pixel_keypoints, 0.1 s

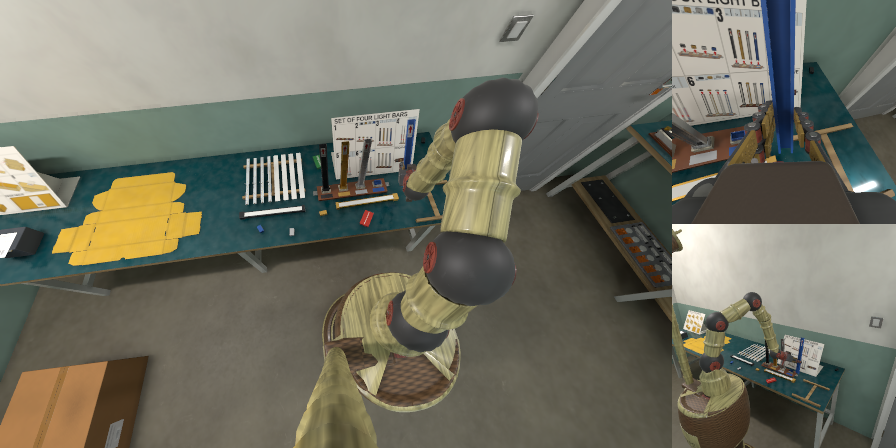R 316 -251 999, 16 -47 87, 98 1 -18, 29. Base. Head -9 64. Camera 1723, 0 -43 -90

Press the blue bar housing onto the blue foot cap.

R563432529554413513561413519 B500500500
